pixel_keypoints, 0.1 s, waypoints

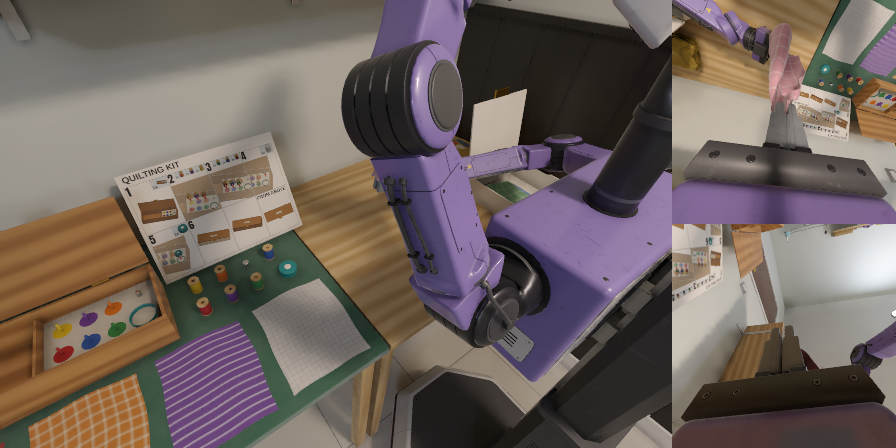R 107 -95 800, -88 19 -44, 46 59 -66, 6. L 151 -296 566, -18 55 82, -77 44 -46, 3. Base. Camera 717, -2 -74 -67

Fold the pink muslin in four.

R581430499541437496545443502 L620128500582243498592238502 B500500500
